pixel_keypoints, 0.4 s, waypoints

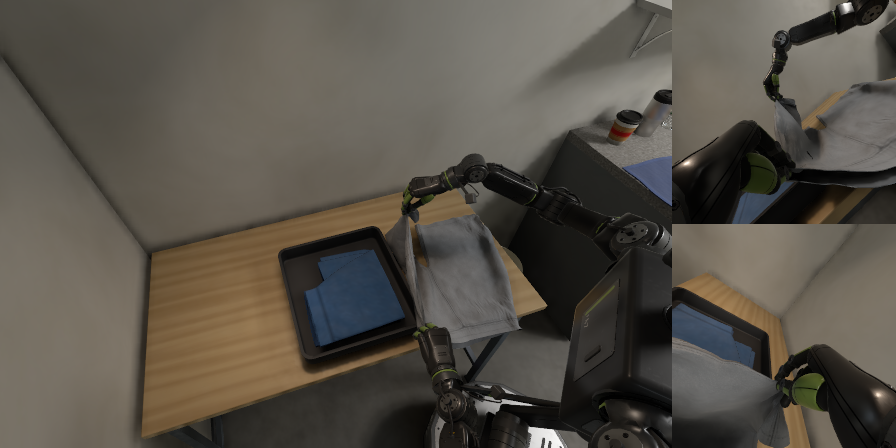R 231 -42 1101, -27 63 73, -96 -20 -19, 0, tips 18 56 121, 24 65 126, 5 37 120, -12 49 121, -28 50 109. L 249 294 930, -4 10 99, 4 99 -9, 0, tips 12 -43 123, 21 -48 125, 4 -52 128, -12 -47 122, -27 -49 109. Base. Camera 1029, -4 -66 -75

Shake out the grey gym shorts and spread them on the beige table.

R583436503569478503563476503t504533476i496475490m500498499r500500500l500500500 L597680505584670504583658504t510460473i496525485m501518490r500499500l500500500 B479488505
